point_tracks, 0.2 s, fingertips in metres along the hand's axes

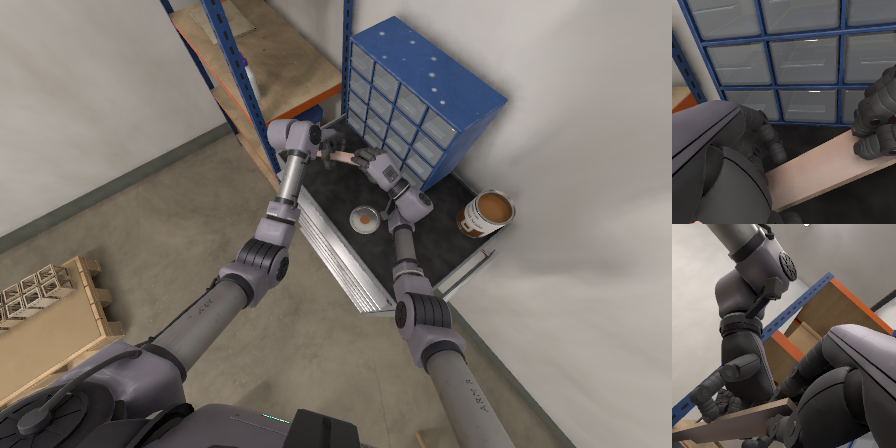R 62 -192 714, -59 -52 62, -40 -47 -78, 1, tips 15 38 124, 21 54 126, 5 55 125, -11 49 122, -29 50 110. L 7 -215 772, 40 48 78, -40 86 -33, 27, tips 15 -17 109, 23 -75 110, 5 -44 74, -11 -40 66, -27 -38 59. Base. Camera 1669, 0 -36 -93
0: (384.1, 175.2, 0.640)
1: (356.8, 161.7, 0.722)
2: (354.4, 156.8, 0.706)
3 thumb: (0.015, 0.038, 0.124)
4 index: (0.021, 0.054, 0.126)
5 middle: (0.005, 0.055, 0.125)
6 ring: (-0.011, 0.049, 0.122)
7 little: (-0.029, 0.050, 0.110)
10: (320.6, 127.6, 0.679)
11: (334.1, 162.5, 0.765)
12: (339.8, 151.4, 0.780)
13 thumb: (0.015, -0.017, 0.109)
14 index: (0.023, -0.075, 0.110)
15 middle: (0.005, -0.044, 0.074)
16 ring: (-0.011, -0.040, 0.066)
17 little: (-0.027, -0.038, 0.059)
base: (0.000, 0.000, 0.000)

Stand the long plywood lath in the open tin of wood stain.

0: (384.1, 175.2, 0.640)
1: (356.7, 161.5, 0.722)
2: (354.5, 157.0, 0.706)
3 thumb: (0.017, 0.053, 0.119)
4 index: (0.020, 0.044, 0.122)
5 middle: (0.005, 0.050, 0.123)
10: (320.7, 127.9, 0.679)
11: (334.3, 162.6, 0.765)
12: (339.9, 151.5, 0.780)
13 thumb: (0.015, -0.018, 0.109)
14 index: (0.023, -0.074, 0.110)
